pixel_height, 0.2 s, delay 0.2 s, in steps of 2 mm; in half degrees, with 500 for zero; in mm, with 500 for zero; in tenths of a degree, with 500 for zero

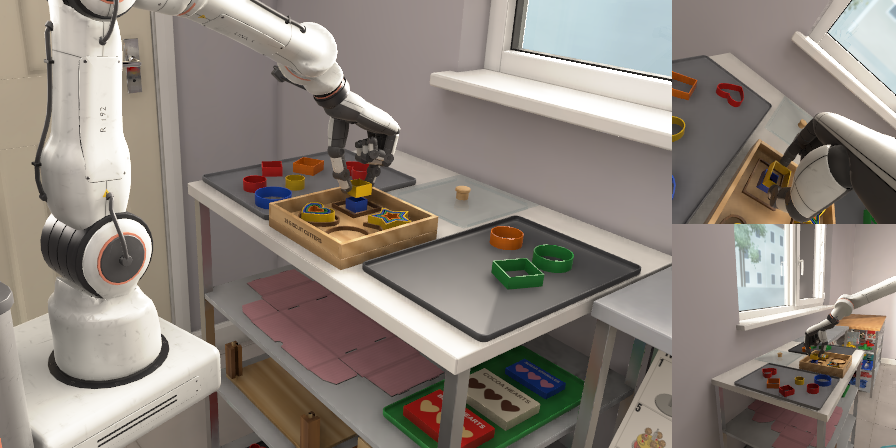R 57 460 1299, 2 100 0, 81 -2 59, 18, tips 21 39 176, 21 94 178, 9 62 95, -14 59 84, -30 57 77. Base. Camera 1391, 1 39 92, 100 -3 0

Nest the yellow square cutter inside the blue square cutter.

R356180464501499501485t500505499i501493498m500502496r500501497l500501498 B500500500
